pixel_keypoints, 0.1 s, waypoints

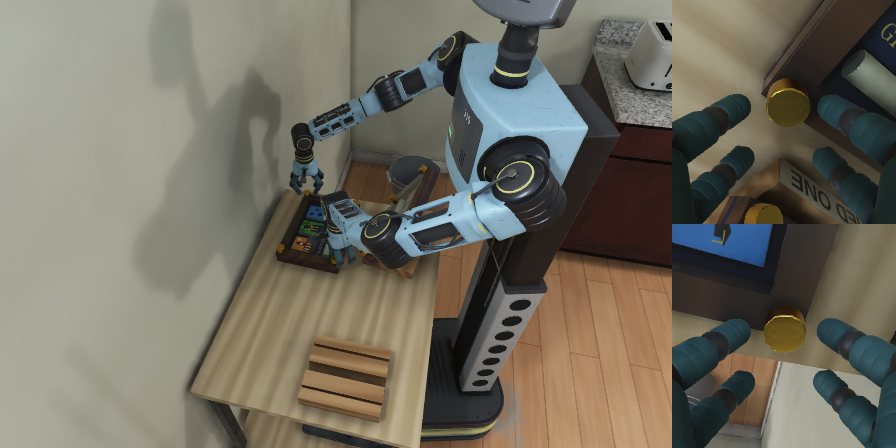R -99 -126 1526, 2 65 76, -100 0 2, 38, tips 19 -27 131, 19 27 131, -19 27 131, -19 -27 131. L 15 96 1316, 7 67 74, -34 -68 64, 38, tips 19 27 131, 19 -27 131, -19 -27 131, -19 27 131. Base. Camera 1089, -2 -68 -73

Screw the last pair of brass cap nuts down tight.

R468406500477445500465445500t500510500i500490500m500495500r500510500 L501506500501538497507554504t500490500i500505500m500505500r500490500 B500500500
